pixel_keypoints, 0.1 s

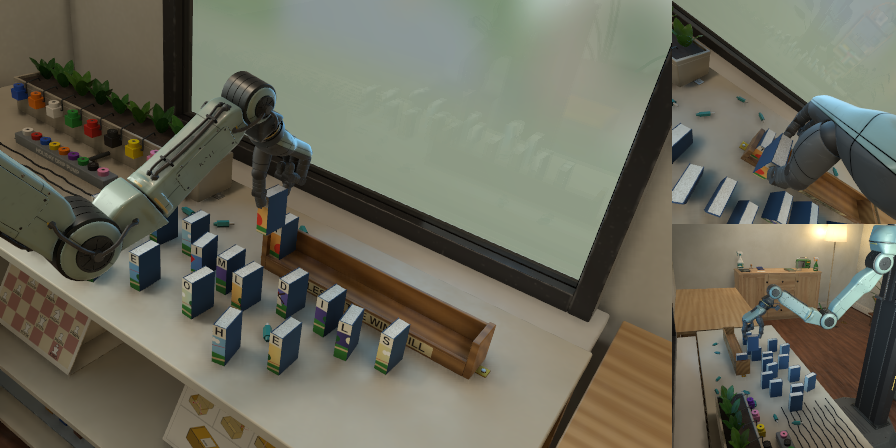R -119 -61 1282, -15 84 52, 58 -35 74, 35, tips 19 18 148, 19 90 150, 8 54 77, -13 52 69. Base. Camera 1591, 12 -85 -52

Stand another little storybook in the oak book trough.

R465363517452451522464441512t501517498i502484497m500500500r499500500
